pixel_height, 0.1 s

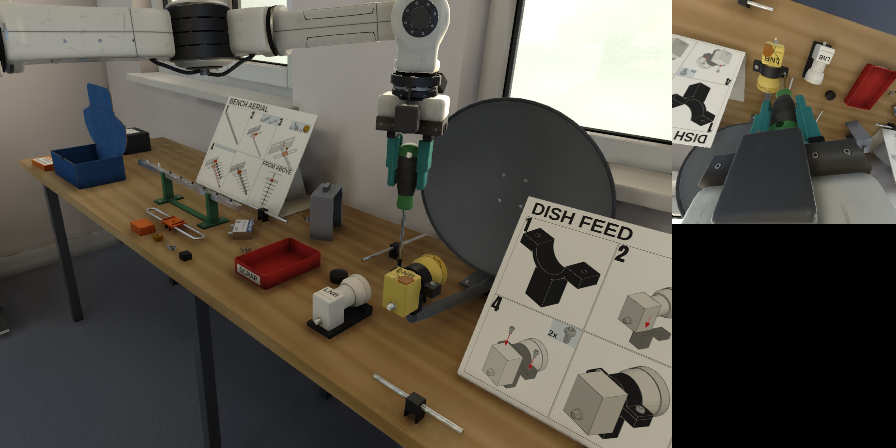R 113 229 714, 0 100 0, -94 0 35, 33. Base. Camera 526, 1 39 92, 100 -2 0

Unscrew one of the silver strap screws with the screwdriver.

R406178294500441500467 B500500500
